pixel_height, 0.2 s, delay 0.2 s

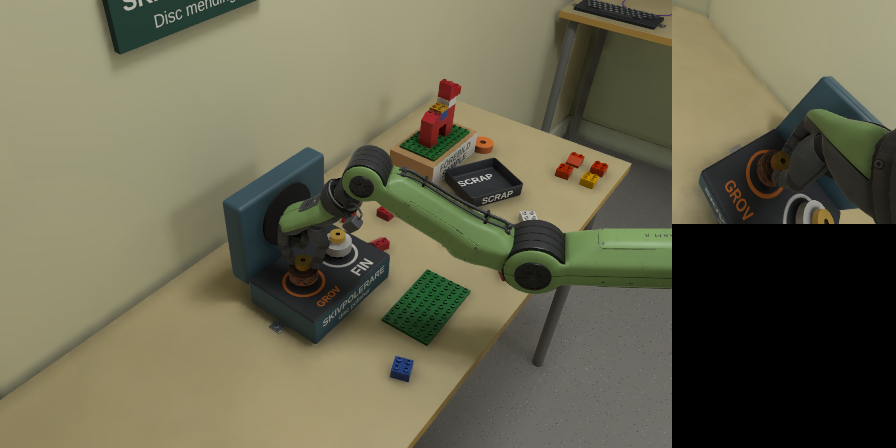R -55 737 771, 0 100 0, -97 0 26, 13, tips 15 27 124, 15 66 125, 7 44 71, -10 40 63. Base. Camera 848, 0 65 76, 100 0 0

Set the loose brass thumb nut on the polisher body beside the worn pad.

R304258128500497500487t501514496i502485495m500500496r500500496 B500500500
